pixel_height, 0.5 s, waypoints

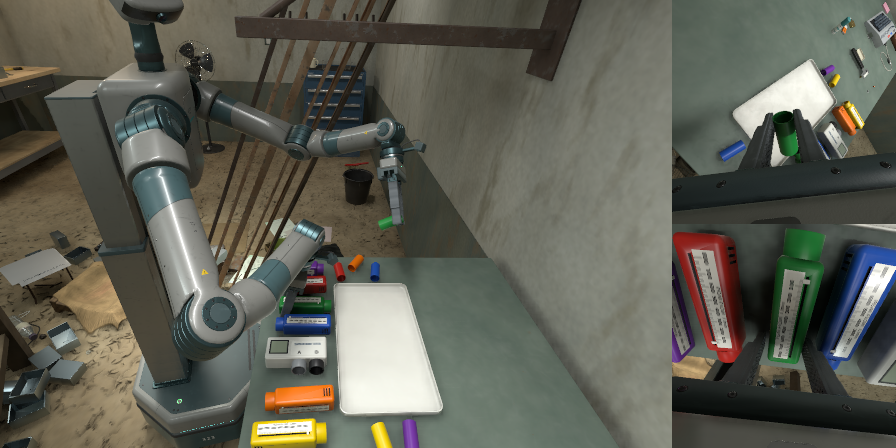R -117 739 695, -26 97 0, 3 1 -100, 56. L 195 500 799, 11 77 -63, -40 -55 -74, 29. Camera 759, 2 54 84, 100 -4 0

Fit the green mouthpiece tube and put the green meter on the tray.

R285304019500500500478 L397220259500500500471
